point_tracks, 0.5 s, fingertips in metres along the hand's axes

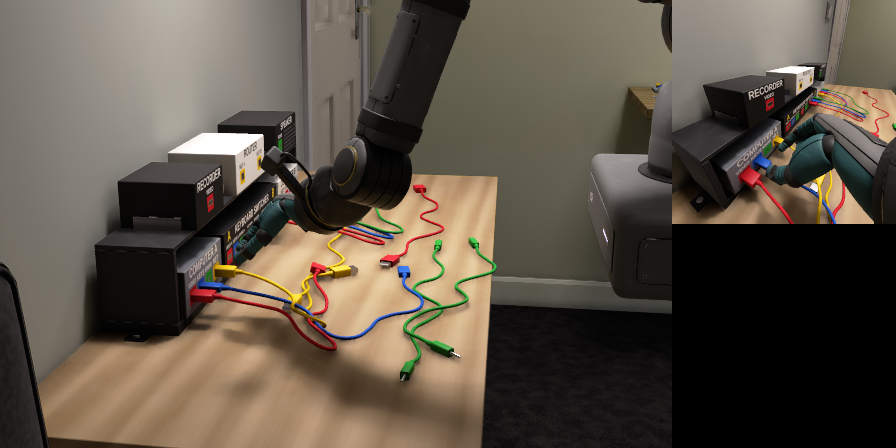R -107 30 1056, -72 65 23, 2 -32 95, 13, tips 12 22 104, 12 59 106, 6 36 58. Base. Camera 1165, -1 -96 -28
0: (316.9, 179.6, 1.029)
1: (240.0, 254.6, 1.041)
2: (243.2, 244.5, 1.072)
3 thumb: (0.012, 0.022, 0.104)
4 index: (0.012, 0.059, 0.106)
5 middle: (0.006, 0.036, 0.058)
base: (0.000, 0.000, 0.000)

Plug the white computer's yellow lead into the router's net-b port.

0: (335.2, 166.6, 1.106)
1: (268.7, 242.2, 1.084)
2: (260.4, 234.2, 1.113)
4 index: (0.013, 0.057, 0.105)
5 middle: (0.006, 0.036, 0.062)
